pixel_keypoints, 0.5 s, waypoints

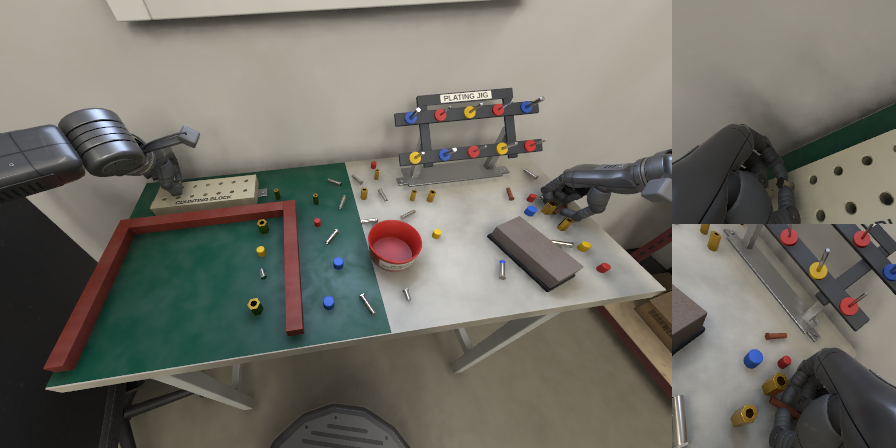R 465 -25 547, 2 64 77, -49 -66 57, 0, tips 18 37 106, 19 56 108, 6 44 74, -10 40 66, -21 39 60. L -346 -83 575, -2 57 82, 36 77 -53, 2, tips 18 -34 106, 19 -56 108, 7 -45 63, -10 -42 56, -22 -42 51. Base. Camera 406, -2 -65 -76

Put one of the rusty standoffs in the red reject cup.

R760414504723487502714478502t500504497i501494497m500500496r500500496l501500497 L310368484342445484342430490t500502500i499494499m500501508r500503506l501502504 B500500500
